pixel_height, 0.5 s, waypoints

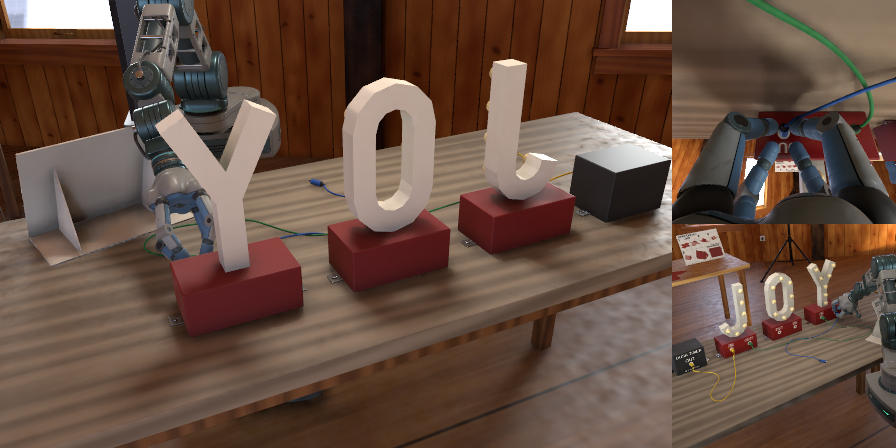R -260 540 912, 28 71 -65, 85 -50 -17, 28, tips 0 -24 158, 23 0 157, 0 23 157, -22 0 157. Base. Camera 599, -1 47 88, 100 3 0

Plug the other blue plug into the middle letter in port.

R183217115500500500507t500497500i504500500m500504500r496500500 B500500500
